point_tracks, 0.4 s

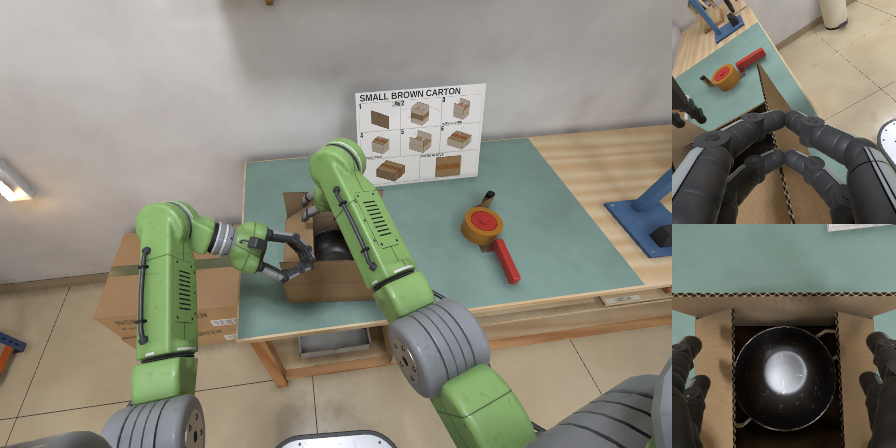R -3 -34 786, -3 24 97, 100 -5 4, 126, tips 19 -74 147, 18 74 147, -18 74 147, -18 -74 147. L -63 75 651, 85 29 45, -21 96 -21, 0, tips 19 7 146, 18 -6 147, -18 -6 146, -18 7 146. Base. Head -4 52. Camera 1522, 0 -62 -79
0: (334.9, 192.1, 0.669)
1: (303.4, 210.0, 0.783)
2: (363.8, 207.4, 0.789)
3: (0.019, -0.074, 0.147)
4: (0.018, 0.074, 0.147)
5: (-0.018, 0.074, 0.147)
6: (-0.018, -0.074, 0.147)
10: (245.2, 245.1, 0.597)
11: (302.3, 265.3, 0.649)
12: (304.7, 255.5, 0.653)
13: (0.019, 0.007, 0.146)
14: (0.018, -0.006, 0.147)
15: (-0.018, -0.006, 0.146)
16: (-0.018, 0.007, 0.146)
base: (0.000, 0.000, 0.000)
head: (-0.068, 0.905)

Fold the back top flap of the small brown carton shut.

0: (334.7, 205.8, 0.709)
1: (304.8, 220.8, 0.823)
2: (362.4, 218.6, 0.828)
6: (-0.018, -0.073, 0.147)
10: (245.6, 244.8, 0.603)
11: (302.1, 265.4, 0.654)
12: (304.6, 255.7, 0.658)
13: (0.019, 0.005, 0.145)
14: (0.018, -0.001, 0.144)
15: (-0.018, 0.000, 0.144)
16: (-0.018, 0.003, 0.145)
